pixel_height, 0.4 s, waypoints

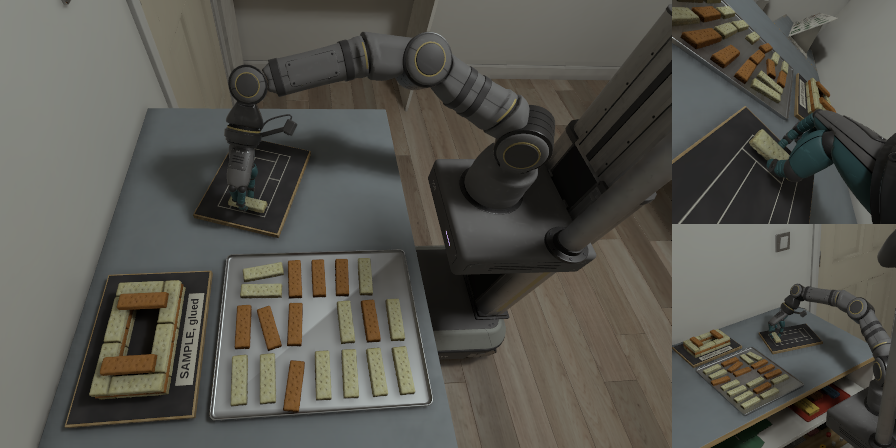R -141 588 436, 0 100 -3, -24 -3 -97, 10, tips 13 24 104, 13 56 105, 6 38 52. Base. Camera 631, 5 83 55, 100 -6 0

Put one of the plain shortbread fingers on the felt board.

R247203031500500500490t500503499i500497499m500500500 B500500500
